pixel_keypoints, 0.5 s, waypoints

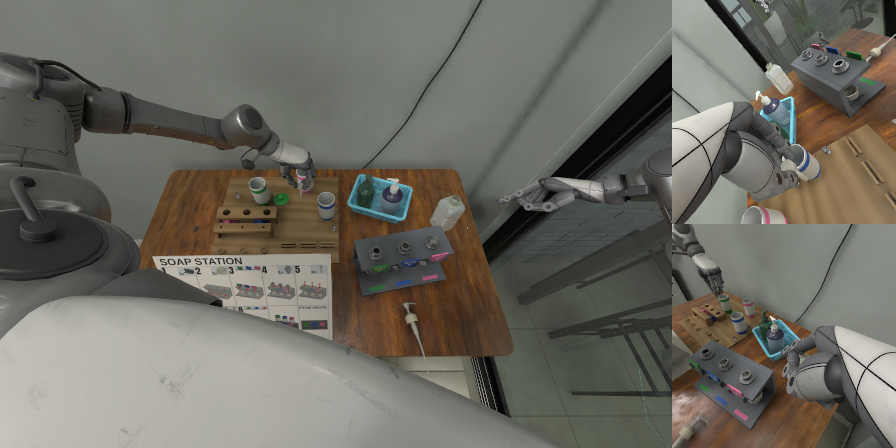R 453 -15 651, -48 70 53, -43 -71 56, 0, tips 27 85 103, 30 114 134, 5 43 70, -11 40 63. L -108 -119 808, 0 52 85, -100 6 -4, 8, tips 16 -38 134, 25 -64 135, 6 -60 135, -11 -47 60. Base. Head 22 58. Camera 847, 0 -53 -85

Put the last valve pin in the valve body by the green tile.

R732431500689494500683485500t500500499i500504498m500500500r500500501 L496429439492471448500472445t499491497i499507498m500503499r500501500 B500500500
